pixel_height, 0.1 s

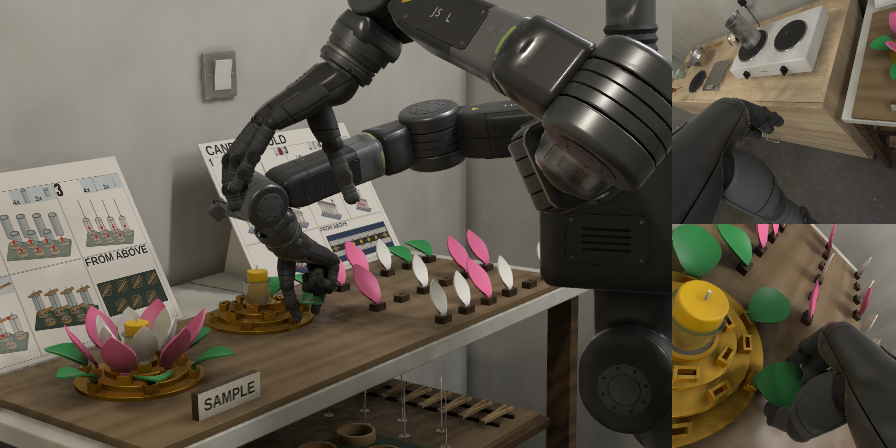R -57 461 1678, 4 100 2, 64 -4 77, 15, tips 15 27 123, 16 68 125, 7 44 65, -10 42 58, -22 41 52. L -48 188 1133, 0 100 0, 100 0 4, 96, tips 15 12 123, 21 -106 124, 4 -106 125, -13 -107 122, -28 -104 102. Base. Camera 504, 0 19 98, 100 3 0

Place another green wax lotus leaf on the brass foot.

R306310043500500500486t500505499i500496500m500500500r500499501l500500500 L292194316500500500500
